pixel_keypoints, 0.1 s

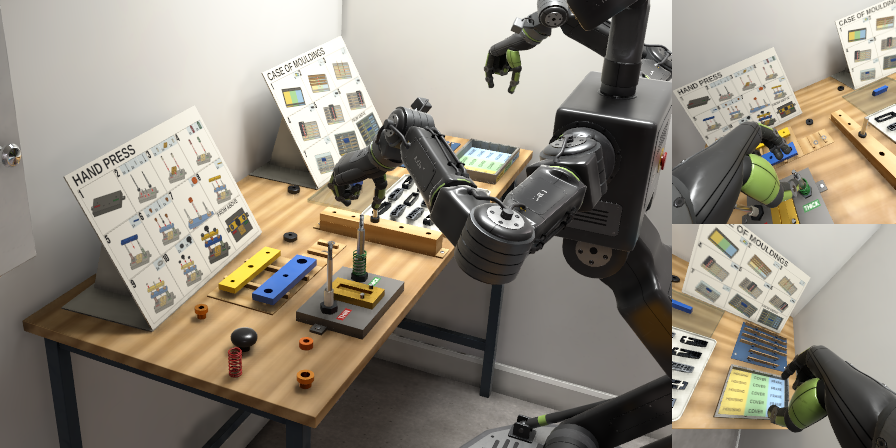R 395 -332 2089, -3 91 42, -69 -32 65, 27, tips 15 18 125, 15 75 126, 7 44 74, -10 40 66, -21 39 60. L 47 -43 1577, 9 72 68, 90 23 -36, 37, tips 15 -21 124, 23 -73 125, 6 -72 125, -10 -40 66, -22 -40 59. Base. Camera 828, 2 -90 -43

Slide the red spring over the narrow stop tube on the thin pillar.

R668217500672295499654289501t501500500i500500500m499500499r500500499l501500499 L518386496537469497509458496t500500500m500501500r500500500l500500500 B500500500
